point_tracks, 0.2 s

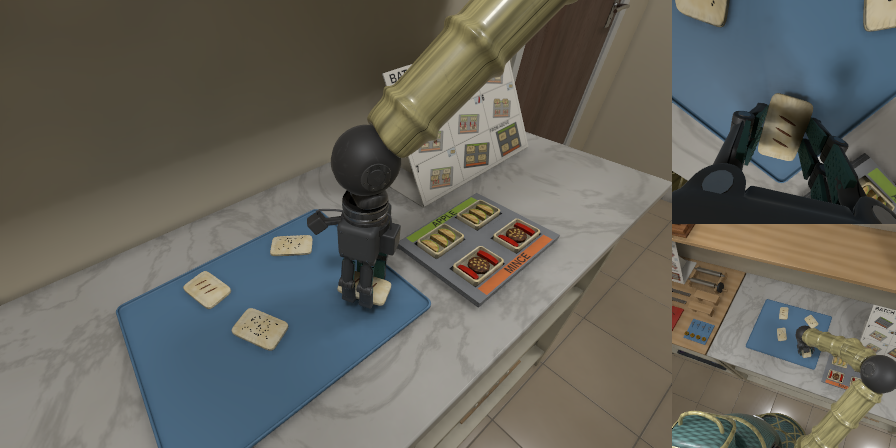R 48 96 582, 5 76 65, 42 -61 68, 52. Base. Camera 499, -6 -76 -65
0: (364.1, 226.7, 0.504)
1: (355.5, 296.5, 0.558)
2: (371.0, 265.8, 0.606)
base: (0.000, 0.000, 0.000)

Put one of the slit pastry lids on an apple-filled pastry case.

0: (381.0, 206.8, 0.506)
1: (373.6, 278.7, 0.559)
2: (382.9, 248.5, 0.609)
base: (0.000, 0.000, 0.001)
